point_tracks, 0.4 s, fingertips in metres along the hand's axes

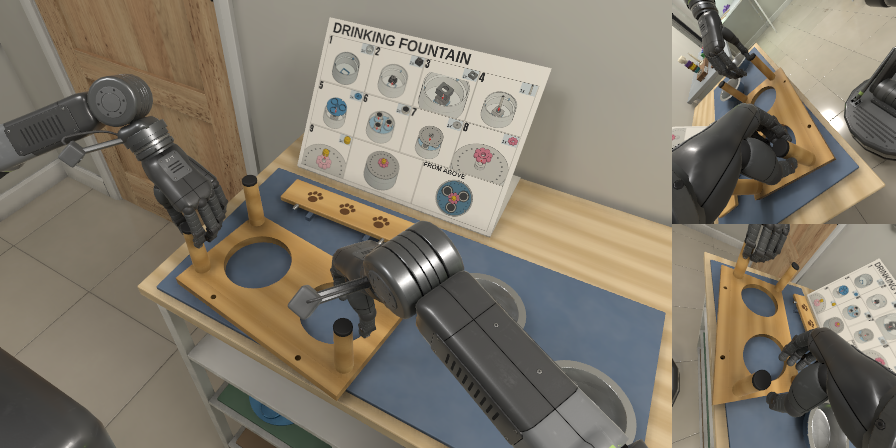R 26 112 670, 2 70 71, -34 -67 66, 49, tips 15 14 124, 21 77 125, 4 78 125, -13 78 122, -28 80 109. L -226 15 796, 2 71 71, -79 -43 45, 20, tips 15 -29 124, 21 -65 126, 4 -63 124, -12 -59 122, -28 -61 109. Base. Camera 681, -2 -70 -71
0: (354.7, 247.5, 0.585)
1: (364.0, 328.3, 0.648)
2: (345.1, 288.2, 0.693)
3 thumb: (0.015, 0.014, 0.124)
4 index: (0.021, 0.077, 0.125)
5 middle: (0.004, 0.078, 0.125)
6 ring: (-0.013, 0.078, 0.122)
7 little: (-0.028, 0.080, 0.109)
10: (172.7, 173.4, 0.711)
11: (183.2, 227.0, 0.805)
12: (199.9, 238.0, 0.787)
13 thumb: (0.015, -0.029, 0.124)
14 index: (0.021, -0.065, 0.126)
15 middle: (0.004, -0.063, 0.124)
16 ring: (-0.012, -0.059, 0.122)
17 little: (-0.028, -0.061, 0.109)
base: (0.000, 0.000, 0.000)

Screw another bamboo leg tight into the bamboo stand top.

0: (352.6, 240.7, 0.570)
1: (368.6, 320.5, 0.636)
2: (337.1, 287.0, 0.674)
3 thumb: (0.015, 0.016, 0.124)
7 little: (-0.027, 0.080, 0.109)
10: (172.7, 173.6, 0.711)
11: (186.3, 229.2, 0.801)
12: (196.7, 236.1, 0.790)
13 thumb: (0.015, -0.034, 0.123)
14 index: (0.020, -0.061, 0.125)
15 middle: (0.004, -0.063, 0.125)
16 ring: (-0.012, -0.060, 0.122)
17 little: (-0.028, -0.062, 0.109)
